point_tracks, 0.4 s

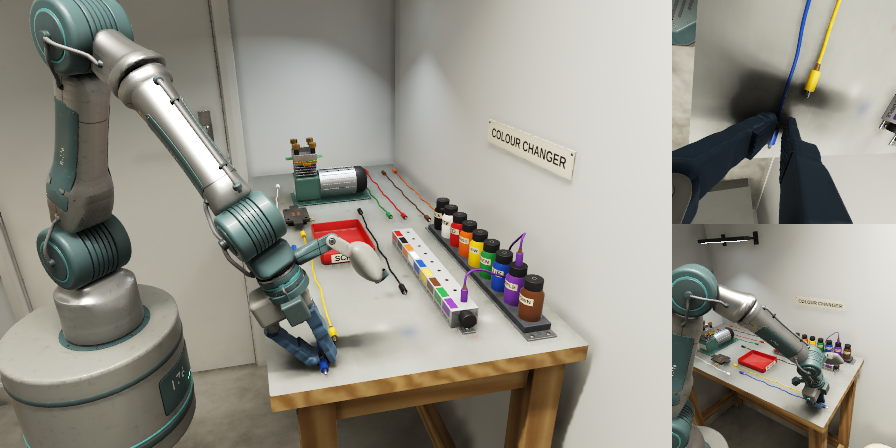R -16 204 766, 40 81 43, 90 -45 0, 11. Base. Camera 506, -4 -92 -39
0: (291.2, 295.0, 0.714)
1: (315.8, 355.8, 0.766)
2: (333.4, 347.0, 0.766)
base: (0.000, 0.000, 0.000)

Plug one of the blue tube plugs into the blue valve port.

0: (292.0, 301.7, 0.720)
1: (319.7, 360.4, 0.771)
2: (331.0, 354.7, 0.771)
